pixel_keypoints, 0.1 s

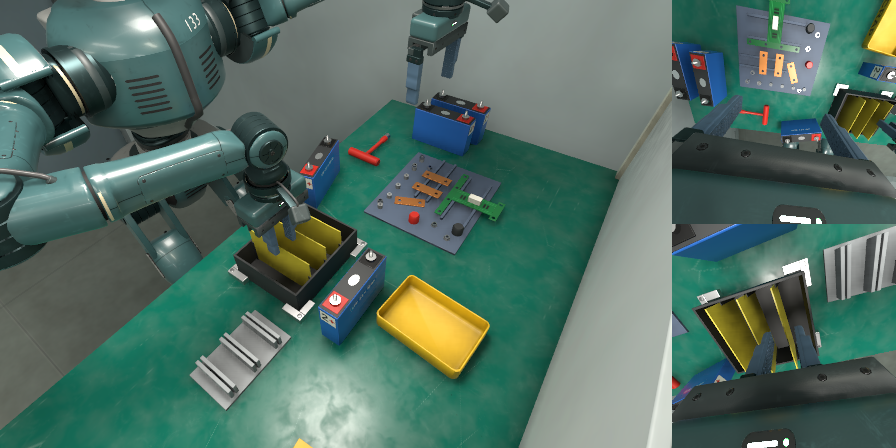R -94 28 670, 4 67 74, -64 58 -50, 30. L 172 -255 696, 3 68 73, -65 57 -50, 110. Base. Camera 1425, -4 -68 -73

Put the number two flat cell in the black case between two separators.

R446449474474511480437542474 L604182500
